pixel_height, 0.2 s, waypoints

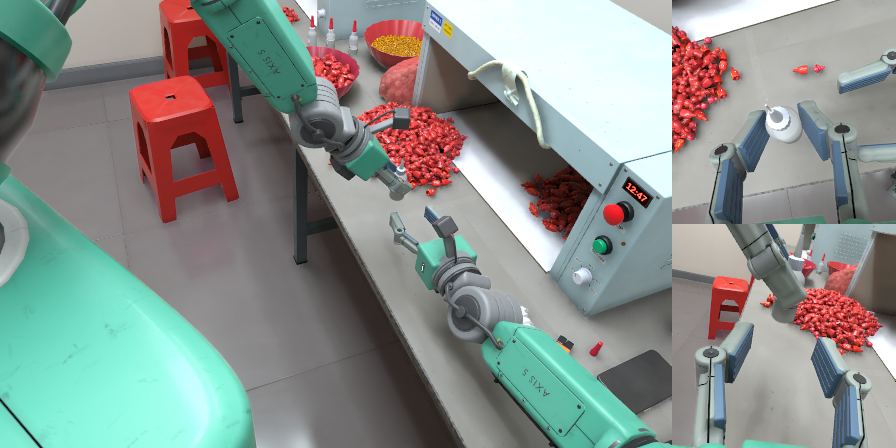R 152 586 598, -32 10 94, 95 0 32, 50. L 130 558 656, 65 73 22, 32 0 -95, 26. Camera 699, 3 71 70, 100 -5 0

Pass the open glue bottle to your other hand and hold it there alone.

R410213113 L398180140500500500498
